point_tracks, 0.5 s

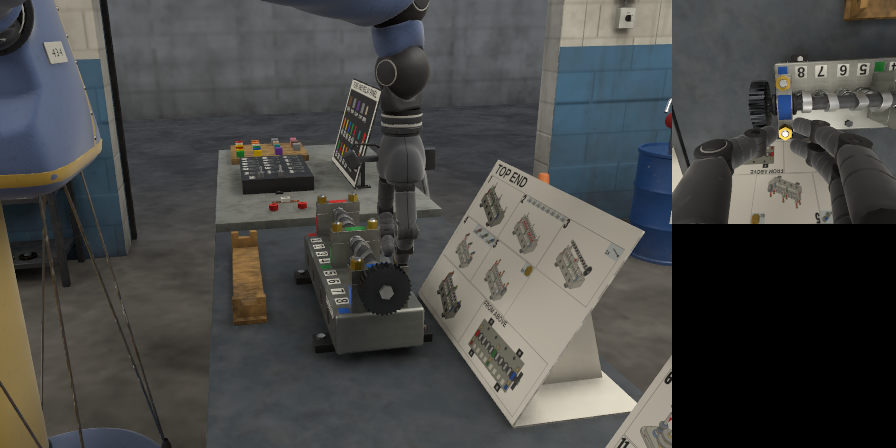R 98 36 929, 2 95 32, -6 -32 95, 17, tips 0 -20 176, 15 20 178, -15 19 178. Base. Camera 513, -2 -95 -31
0: (399.9, 170.1, 0.891)
1: (400.9, 250.7, 0.912)
2: (397.0, 242.2, 0.947)
3: (0.000, -0.020, 0.176)
4: (0.015, 0.020, 0.178)
5: (-0.015, 0.019, 0.178)
base: (0.000, 0.000, 0.000)

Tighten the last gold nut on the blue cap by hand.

0: (401.6, 170.1, 0.893)
1: (412.1, 248.3, 0.921)
2: (389.1, 244.2, 0.940)
3: (0.000, -0.022, 0.177)
